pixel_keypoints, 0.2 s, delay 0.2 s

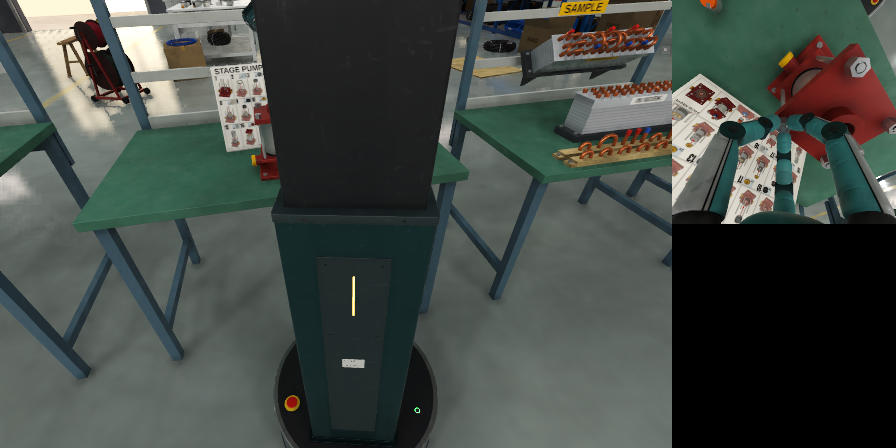R -152 -403 1073, -1 78 62, -89 28 -36, 12, tips 0 -14 153, 11 7 152, -13 8 152. Base. Camera 1328, -3 -79 -62

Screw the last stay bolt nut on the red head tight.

R448251498455312493450311505t500512494i488493493m513491493 B500500500
